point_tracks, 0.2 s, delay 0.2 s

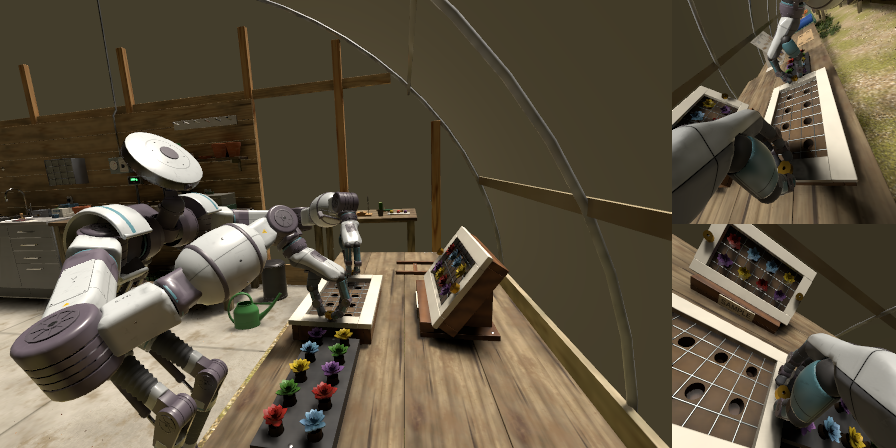R -18 220 809, 5 98 17, 94 1 -34, 20, tips 20 38 153, 34 78 155, 8 78 154. L 52 158 1119, 6 98 18, -22 -16 96, 20, tips 23 -38 153, 34 -78 154, 9 -79 154. Base. Camera 445, -6 -98 -18
0: (325.2, 263.7, 0.788)
1: (320.8, 307.9, 0.815)
2: (335.3, 309.5, 0.802)
3: (0.020, 0.038, 0.153)
4: (0.034, 0.078, 0.155)
5: (0.008, 0.078, 0.154)
10: (347.9, 234.7, 1.097)
11: (348.1, 266.0, 1.138)
12: (351.1, 269.4, 1.100)
13: (0.023, -0.038, 0.153)
14: (0.034, -0.078, 0.154)
15: (0.009, -0.079, 0.154)
base: (0.000, 0.000, 0.000)

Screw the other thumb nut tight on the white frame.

0: (325.3, 264.0, 0.786)
1: (319.2, 311.0, 0.800)
2: (337.1, 307.3, 0.815)
3: (0.020, 0.034, 0.153)
4: (0.034, 0.082, 0.155)
5: (0.008, 0.082, 0.154)
10: (347.5, 234.8, 1.096)
11: (344.0, 266.9, 1.131)
12: (354.7, 268.8, 1.103)
13: (0.023, -0.035, 0.153)
14: (0.034, -0.081, 0.154)
15: (0.009, -0.082, 0.154)
